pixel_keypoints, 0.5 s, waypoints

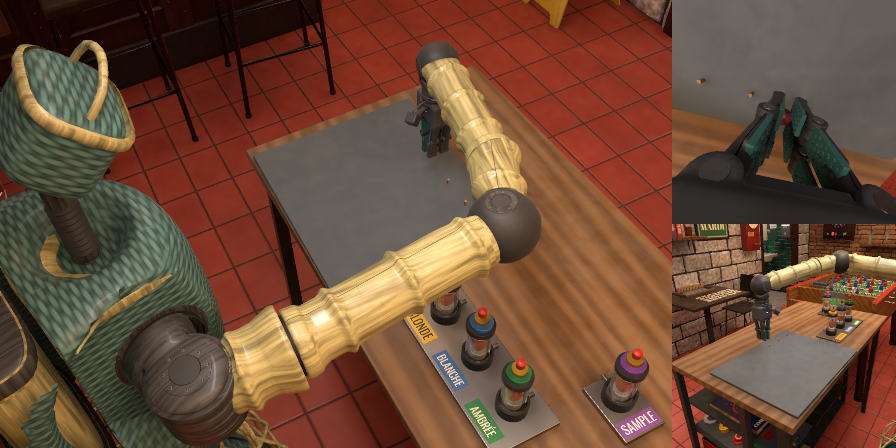R 223 -178 1697, 8 64 77, -41 -68 61, 10. Base. Camera 2124, -7 -65 -76

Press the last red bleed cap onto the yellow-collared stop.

R606382385606450393601441390 B500500500
